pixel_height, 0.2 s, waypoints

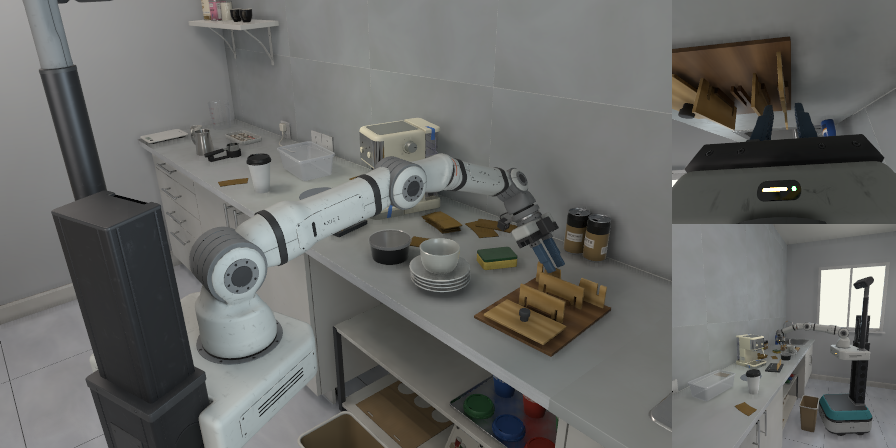R 495 685 1195, 40 78 -48, 77 -1 63, 30. Base. Camera 758, -3 41 91, 100 6 0

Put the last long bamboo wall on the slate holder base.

R553272050500499500500 B499500500
